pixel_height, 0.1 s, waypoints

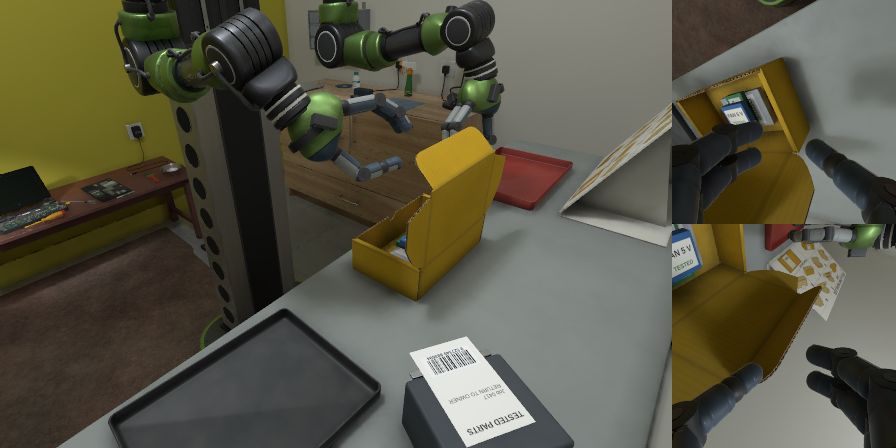R 79 189 530, 93 31 20, 19 -87 46, 34, tips 0 -26 146, 12 26 147, -12 25 146. L 248 285 729, -25 88 -41, 88 38 28, 34, tips 0 26 146, 12 -25 146, -12 -25 146. Base. Camera 435, -1 52 86, 100 3 0

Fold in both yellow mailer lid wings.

R376167236438449504501t500500500i500500500m500500500 L480137180482534483499t500500500i500500500m500501500 B500501500
